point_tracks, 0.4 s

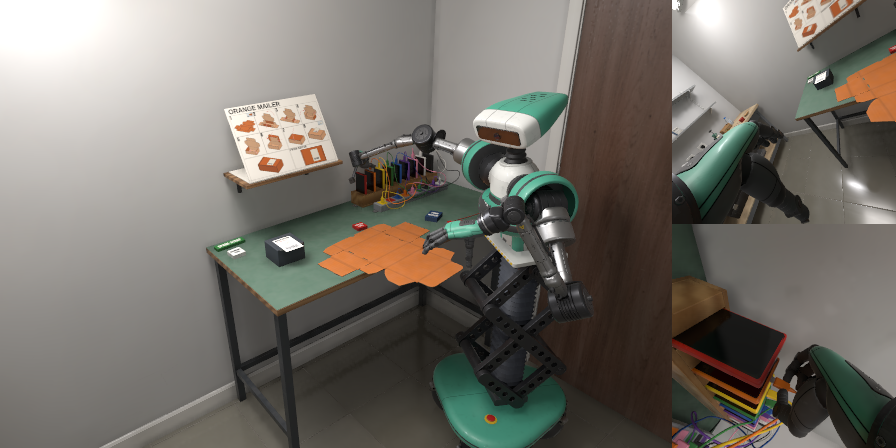R 179 -286 2353, 78 11 61, -57 -28 78, 2, tips 18 35 106, 19 58 107, 6 46 63, -10 43 56, -22 42 51. L 306 85 1303, -21 84 50, 90 36 -23, 96, tips 15 12 123, 21 -106 124, 4 -106 125, -13 -107 122, -28 -104 102. Base. Camera 1763, -4 -91 -42
0: (352.8, 160.1, 2.279)
1: (372.8, 165.2, 2.344)
2: (370.0, 164.4, 2.361)
3: (0.018, 0.035, 0.106)
4: (0.019, 0.058, 0.107)
5: (0.006, 0.046, 0.063)
6: (-0.010, 0.043, 0.056)
7: (-0.022, 0.042, 0.051)
10: (462.5, 217.0, 1.243)
11: (467.9, 262.5, 1.290)
12: (427.1, 246.3, 1.316)
13: (0.015, 0.012, 0.123)
14: (0.021, -0.106, 0.124)
15: (0.004, -0.106, 0.125)
16: (-0.013, -0.107, 0.122)
17: (-0.028, -0.104, 0.102)
base: (0.000, 0.000, 0.000)

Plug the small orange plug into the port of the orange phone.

0: (352.8, 160.7, 2.280)
1: (372.7, 165.9, 2.346)
2: (370.1, 165.1, 2.362)
3: (0.019, 0.041, 0.103)
4: (0.020, 0.052, 0.104)
6: (-0.011, 0.043, 0.056)
7: (-0.021, 0.041, 0.051)
10: (462.5, 217.0, 1.243)
11: (467.9, 262.5, 1.290)
12: (427.1, 246.3, 1.317)
